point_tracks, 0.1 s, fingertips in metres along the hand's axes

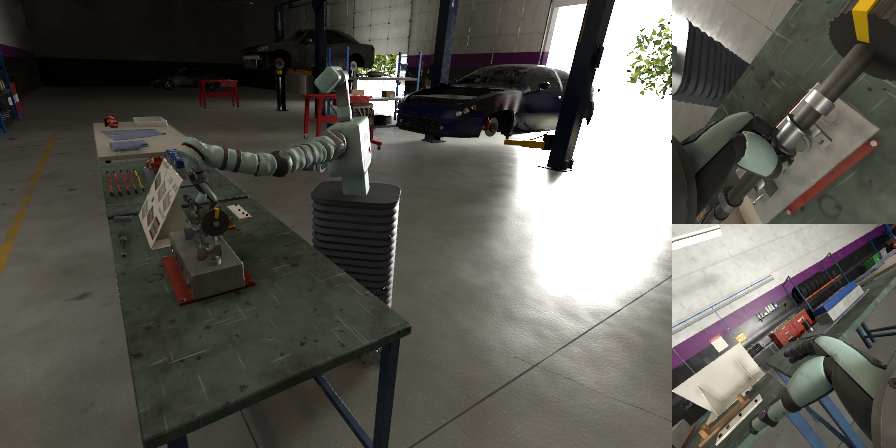R -259 -323 2106, -40 40 -83, -91 -26 32, 81, tips 13 -10 103, 18 89 104, 3 90 105. L -430 -22 1157, -47 88 11, -70 -29 -66, 0, tips 11 -38 100, 17 -41 103, 2 -42 103. Base. Camera 666, 2 -92 -38
0: (299.8, 161.2, 2.205)
1: (297.5, 168.4, 2.090)
2: (282.1, 164.8, 2.122)
3 thumb: (0.013, -0.010, 0.103)
4 index: (0.018, 0.089, 0.104)
5 middle: (0.003, 0.090, 0.105)
10: (214.7, 182.0, 1.144)
11: (195.2, 214.9, 1.150)
12: (201.1, 216.9, 1.163)
13 thumb: (0.011, -0.038, 0.100)
14 index: (0.017, -0.041, 0.103)
15 middle: (0.002, -0.042, 0.103)
base: (0.000, 0.000, 0.000)

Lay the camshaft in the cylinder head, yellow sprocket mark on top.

0: (300.0, 161.3, 2.206)
1: (297.7, 168.4, 2.090)
2: (282.3, 164.8, 2.123)
10: (215.7, 184.9, 1.147)
11: (195.9, 217.5, 1.155)
12: (201.9, 219.4, 1.168)
13 thumb: (0.019, -0.062, 0.086)
14 index: (0.016, -0.019, 0.088)
15 middle: (0.005, -0.034, 0.097)
